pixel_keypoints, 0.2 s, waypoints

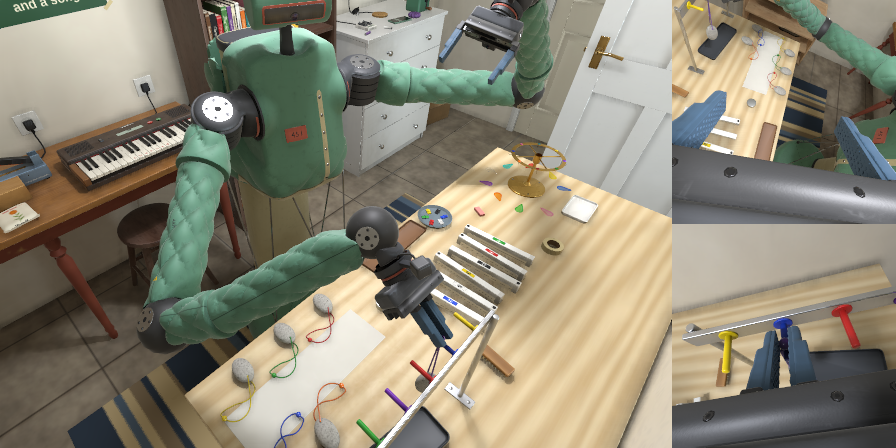R 176 187 678, 56 83 2, -70 48 -53, 10. L 285 -341 876, -57 82 2, -76 -54 37, 110. Camera 1718, 0 -74 -68

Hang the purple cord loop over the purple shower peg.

R563572493606653491598668495 L662195500604247500657282500
